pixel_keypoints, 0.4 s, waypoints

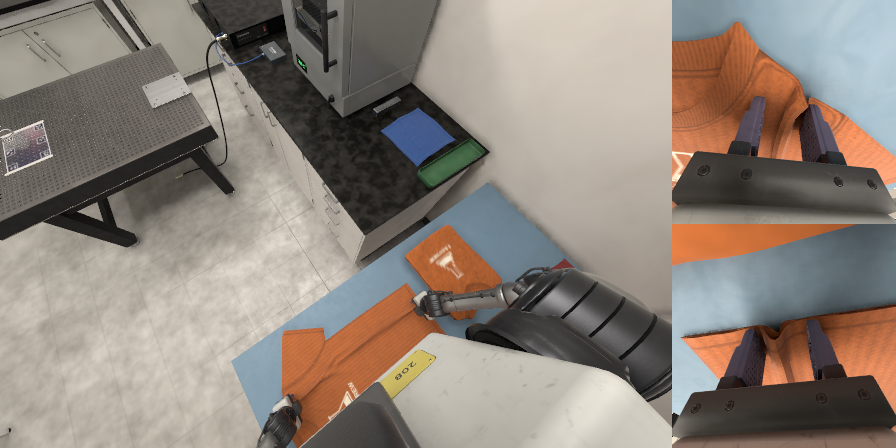R 348 342 934, 0 36 93, 56 77 -30, 46. L -160 659 810, 1 36 93, -56 -77 30, 39. Base. Head -35 69. Camera 1009, 0 -36 -93

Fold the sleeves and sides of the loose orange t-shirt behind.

R593619504578612501586629505 L448792502452759500458780504 B500500500
